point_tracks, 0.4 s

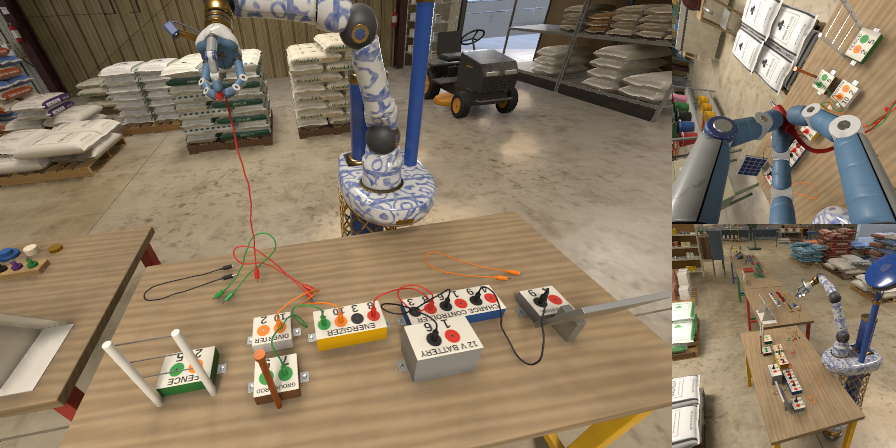R -235 -270 610, 12 95 -28, 0 28 96, 8, tips 0 -10 145, 12 5 146, -13 4 145. Base. Camera 714, -6 -80 -60
0: (218.5, 42.7, 0.643)
1: (216.4, 84.3, 0.596)
2: (221.5, 94.2, 0.623)
3: (0.000, -0.010, 0.145)
4: (0.012, 0.005, 0.146)
5: (-0.013, 0.004, 0.145)
base: (0.000, 0.000, 0.000)

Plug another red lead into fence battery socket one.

0: (217.8, 40.7, 0.642)
1: (216.4, 83.7, 0.599)
2: (220.1, 90.8, 0.618)
3: (0.000, -0.007, 0.143)
4: (0.002, 0.001, 0.141)
5: (-0.002, 0.000, 0.140)
